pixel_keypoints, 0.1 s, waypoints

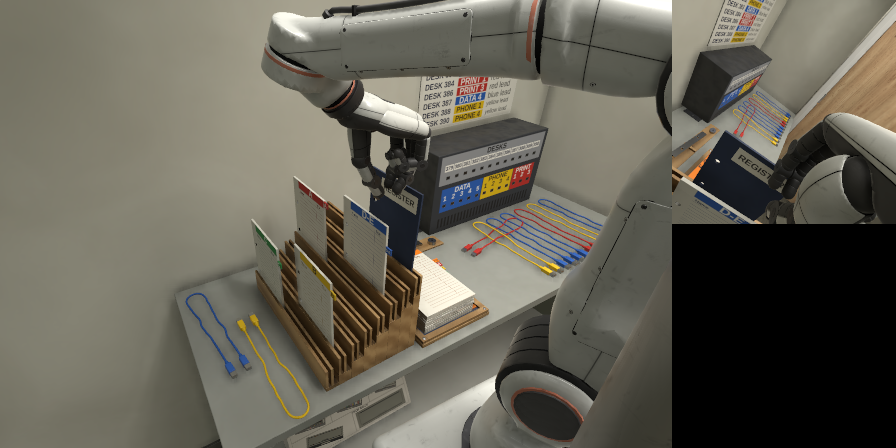R 89 -70 706, 13 80 59, 84 -40 36, 12, tips 21 50 176, 34 83 178, 9 83 177, -14 57 94, -31 55 85. Base. Camera 705, -1 -85 -53

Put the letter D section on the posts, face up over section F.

R539361502539459501550451499t500501500i500499500m500501500r500500499l500500500 B500500500
